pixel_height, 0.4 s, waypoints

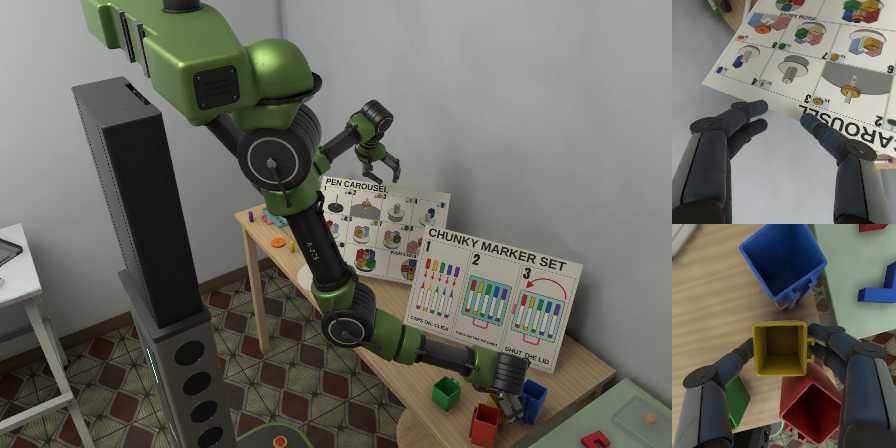R 362 1104 855, 31 94 11, 35 -1 -94, 51, tips 0 -35 145, 12 33 146, -12 34 146. L 131 859 1515, 45 89 13, -87 39 30, 35, tips 0 27 145, 12 -26 146, -12 -26 146. Base. Camera 1169, -2 56 83, 100 3 0

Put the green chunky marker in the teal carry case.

R493377086500477500486t500510499i500492498m500492498 L386177310500499500501t500500500i500500500m500500500 B500500500
